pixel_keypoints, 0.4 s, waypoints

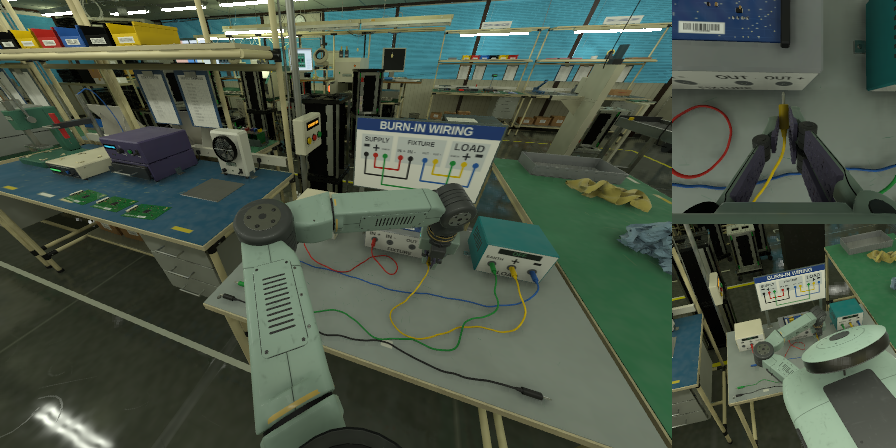R 271 103 650, 15 57 81, 95 16 -29, 12. Base. Camera 519, 0 -81 -58

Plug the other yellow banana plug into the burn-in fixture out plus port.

R601514511588548504596549509
